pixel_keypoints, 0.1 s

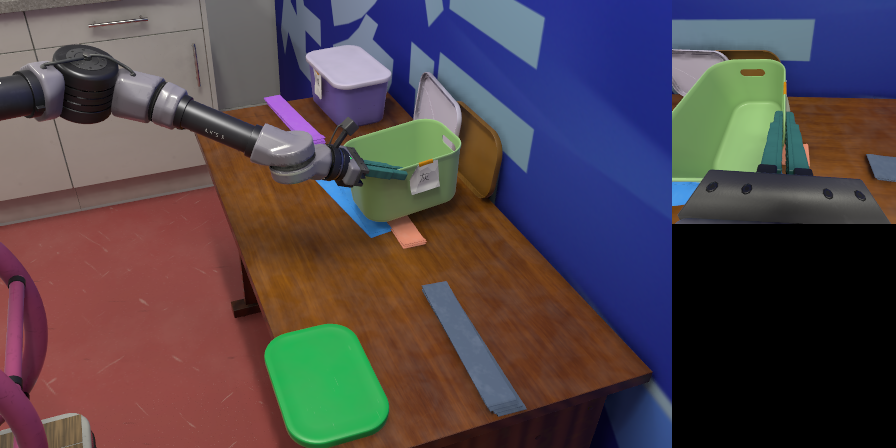R 128 -103 1382, 86 8 50, 34 63 -70, 4. Camera 1626, -1 -81 -59

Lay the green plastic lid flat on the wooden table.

R522415509571412503575420506
